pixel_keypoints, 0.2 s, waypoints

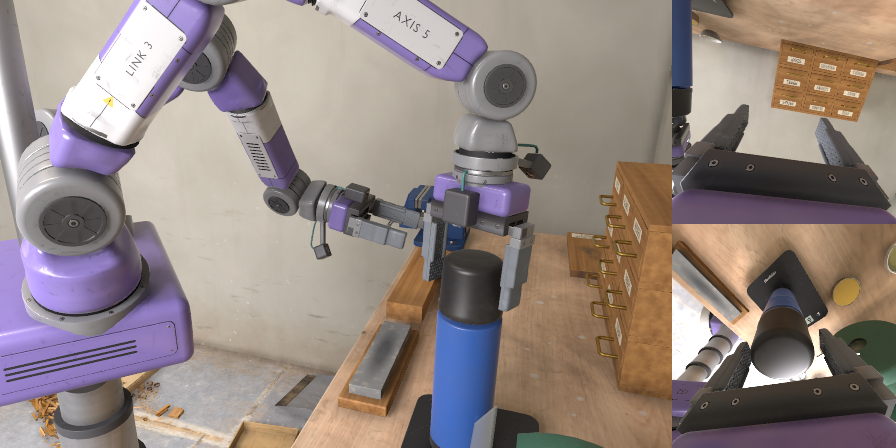R 155 68 630, -4 96 29, 68 24 -70, 94. L 118 8 921, 92 30 -25, 35 -31 88, 94. Camera 530, -1 -94 -33

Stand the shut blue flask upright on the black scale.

R632400469 L503474500
